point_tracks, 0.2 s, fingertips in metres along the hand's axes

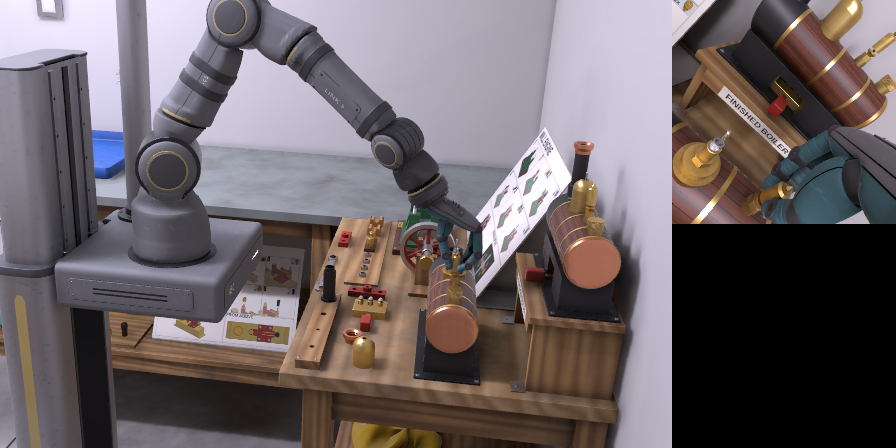R 191 62 1217, -4 93 35, 98 12 -19, 5, tips 11 29 104, 20 47 106, 5 47 105. Base. Camera 636, 4 -94 -34
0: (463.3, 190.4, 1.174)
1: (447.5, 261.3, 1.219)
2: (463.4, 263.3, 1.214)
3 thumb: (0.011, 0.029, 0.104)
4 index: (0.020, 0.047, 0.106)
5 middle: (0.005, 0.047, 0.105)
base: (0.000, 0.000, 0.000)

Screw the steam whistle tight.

0: (464.2, 191.0, 1.175)
1: (450.4, 261.3, 1.222)
2: (461.6, 264.7, 1.211)
3 thumb: (0.015, 0.047, 0.098)
4 index: (0.018, 0.037, 0.102)
5 middle: (0.005, 0.039, 0.101)
